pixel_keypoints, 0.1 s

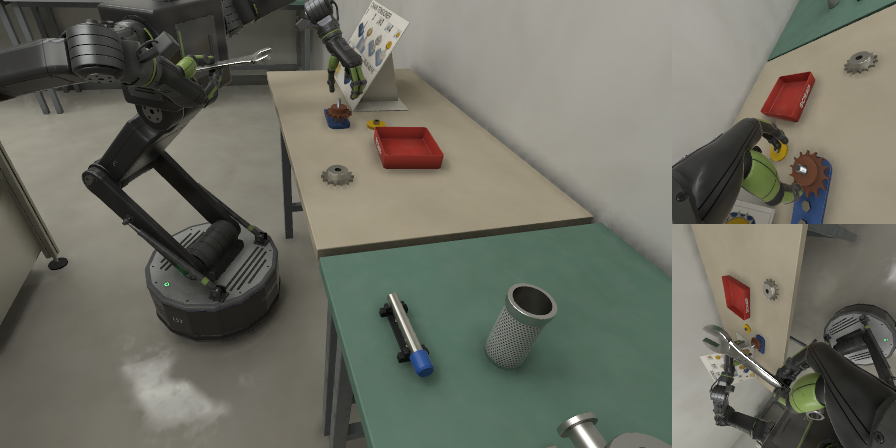R -237 -300 728, 29 -69 66, 30 72 62, 1, tips 15 38 124, 25 53 126, 7 54 125, -10 43 55, -22 42 50. L 21 -384 1100, -5 79 61, -82 -38 43, 62, tips 15 -9 125, 24 -85 125, 6 -85 125, -10 -40 67, -21 -40 59. Base. Camera 1325, 4 -79 -61

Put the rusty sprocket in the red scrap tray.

R340309500374259502378270497t502512496i497490496m500495498r500500500l500500500 L505245511492306510514316510t500500500i500500500m500500500r500500500l500500500 B500500500
